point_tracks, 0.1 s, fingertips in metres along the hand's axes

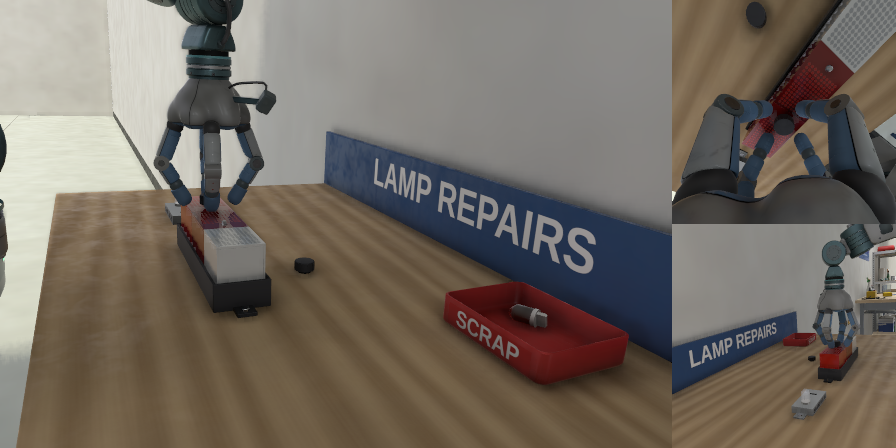R -179 -44 802, -5 96 27, -96 2 -27, 49, tips 0 -34 157, 34 0 158, 0 34 158, -34 0 158. Base. Camera 1130, 5 -96 -27
0: (208.3, 106.4, 0.770)
1: (233.5, 191.9, 0.811)
2: (183.9, 192.3, 0.793)
3 thumb: (0.000, -0.034, 0.157)
4 index: (0.034, 0.000, 0.158)
5 middle: (0.000, 0.034, 0.158)
6 ring: (-0.034, 0.000, 0.158)
base: (0.000, 0.000, 0.000)

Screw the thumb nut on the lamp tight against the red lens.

0: (208.2, 106.3, 0.770)
1: (229.8, 192.0, 0.809)
2: (187.8, 192.1, 0.795)
3 thumb: (0.000, -0.029, 0.157)
4 index: (0.028, 0.000, 0.158)
5 middle: (0.000, 0.028, 0.158)
6 ring: (-0.029, 0.000, 0.158)
